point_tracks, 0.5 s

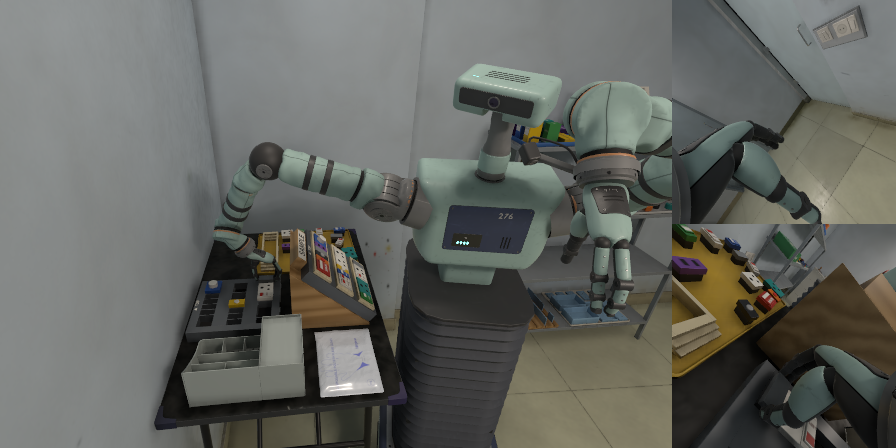R -218 167 1224, -1 89 46, 100 -3 9, 39, tips 13 13 105, 17 65 105, 4 65 105. L 300 67 475, -1 88 47, 12 -47 88, 81, tips 13 10 103, 18 -89 104, 3 -90 105. Base. Camera 783, 1 -88 -47
0: (262.6, 243.2, 1.169)
1: (255.7, 276.8, 1.222)
2: (275.0, 275.9, 1.227)
3: (0.013, 0.013, 0.105)
4: (0.017, 0.065, 0.105)
5: (0.004, 0.065, 0.105)
10: (616.6, 186.6, 0.419)
11: (565.8, 255.7, 0.519)
12: (601.7, 305.1, 0.431)
13: (0.013, 0.010, 0.103)
14: (0.018, -0.089, 0.104)
15: (0.003, -0.090, 0.105)
base: (0.000, 0.000, 0.000)

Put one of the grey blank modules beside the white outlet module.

0: (262.7, 246.0, 1.174)
1: (258.3, 279.3, 1.227)
2: (272.6, 278.6, 1.231)
3: (0.016, 0.048, 0.094)
4: (0.017, 0.042, 0.099)
5: (0.003, 0.052, 0.102)
10: (616.0, 186.6, 0.419)
11: (565.4, 255.6, 0.519)
12: (601.2, 305.1, 0.431)
